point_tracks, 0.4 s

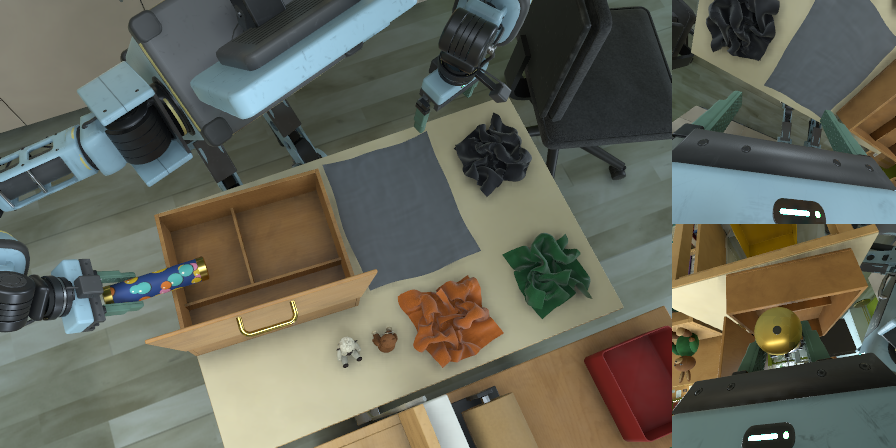R -359 118 1055, 62 2 78, -37 -88 31, 45. L 201 -217 1124, -1 34 94, -78 59 -22, 110. Base. Camera 2017, 1 -34 -94
0: (62.9, 295.8, 0.961)
1: (134.7, 307.6, 1.044)
2: (125.1, 273.9, 1.065)
10: (455.5, 69.4, 1.011)
11: (416.8, 126.0, 1.110)
12: (468.1, 87.8, 1.138)
base: (0.000, 0.000, 0.000)

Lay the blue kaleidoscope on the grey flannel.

0: (118.5, 272.1, 0.969)
1: (184.6, 283.5, 1.055)
2: (174.5, 253.7, 1.073)
10: (455.6, 69.5, 1.011)
11: (416.8, 126.0, 1.110)
12: (468.1, 87.9, 1.139)
